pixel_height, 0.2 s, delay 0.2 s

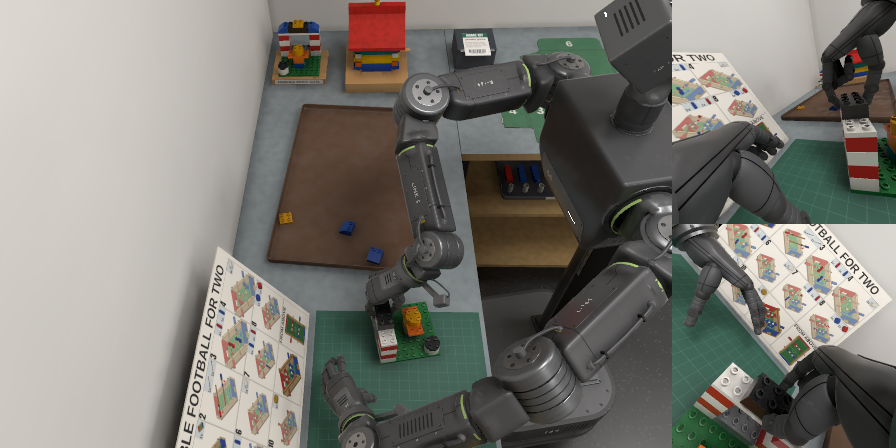R 49 981 530, -1 100 1, -99 -1 -13, 16, tips 14 19 104, 14 57 105, 5 38 53, -8 36 47, -18 35 42. L -9 1027 408, 20 81 55, 66 30 -69, 81, tips 13 10 103, 18 -89 104, 3 -90 105, -11 -90 102, -24 -88 86. Base. Camera 1093, -4 79 61, 100 5 0

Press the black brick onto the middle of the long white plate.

R381314096500500500485t502530489i503471488m500499501r500500500l501499501 L354378066500500500500t500500500i500500500 B500500500
